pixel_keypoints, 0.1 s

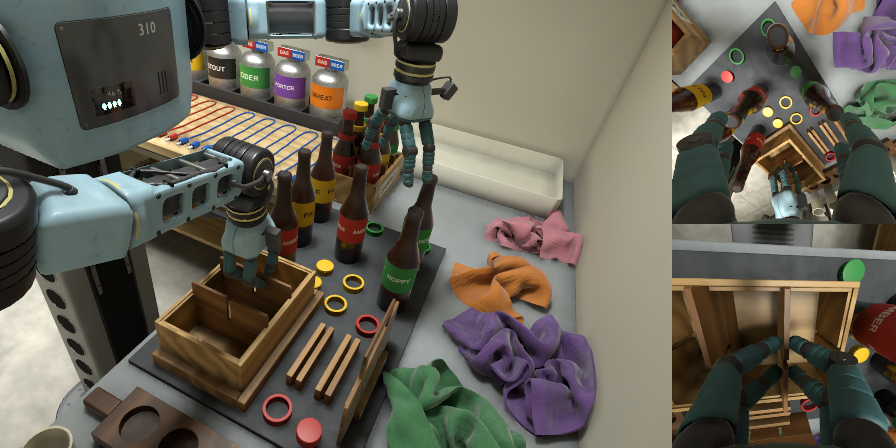R -139 85 702, -6 74 67, 42 -59 69, 5, tips 19 -9 131, 19 12 131, -19 11 132, -19 -10 131. L 101 -112 705, -11 80 59, 45 57 -69, 112, tips 19 66 131, 19 -66 131, -19 -66 131, -19 66 131. Base. Camera 608, 11 -80 -59

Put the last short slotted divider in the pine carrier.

R412495500411587491425561509t500490500i500509499m500508499r500491500 L573297500 B500500500
